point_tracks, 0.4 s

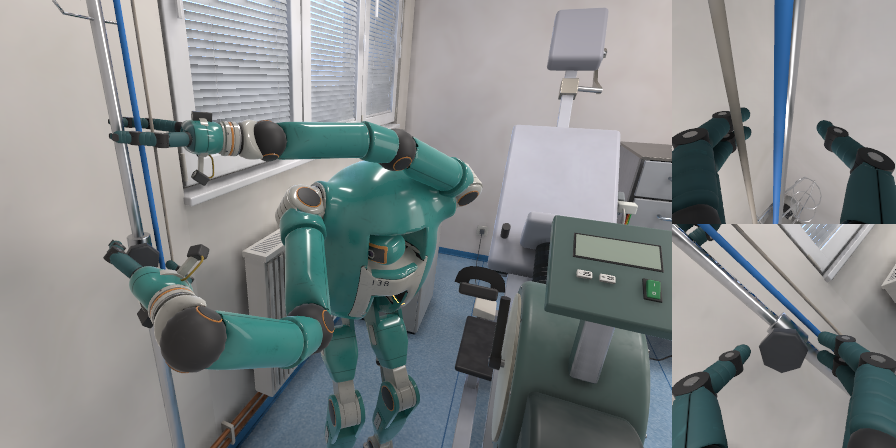R -308 59 603, -62 -32 72, 54 50 68, 75, tips 0 -46 146, 12 45 147, -12 46 147. L -326 -139 575, -85 7 -53, 52 32 -79, 74, tips 0 46 146, 12 -45 147, -12 -45 147. Camera 1433, 1 -93 -36
0: (164.5, 293.5, 0.517)
1: (115.1, 246.4, 0.571)
2: (167.6, 271.8, 0.635)
3: (0.000, -0.046, 0.146)
4: (0.012, 0.045, 0.147)
5: (-0.012, 0.046, 0.147)
10: (202.7, 136.6, 0.638)
11: (124.0, 136.5, 0.538)
12: (119.8, 128.6, 0.612)
13: (0.000, 0.046, 0.146)
14: (0.012, -0.045, 0.147)
15: (-0.012, -0.045, 0.147)

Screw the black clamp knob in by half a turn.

0: (170.3, 295.6, 0.511)
1: (117.2, 248.7, 0.562)
2: (169.7, 273.7, 0.628)
3: (0.000, -0.047, 0.145)
10: (207.2, 136.9, 0.645)
11: (130.2, 136.8, 0.544)
12: (125.2, 129.0, 0.619)
15: (-0.012, -0.046, 0.147)
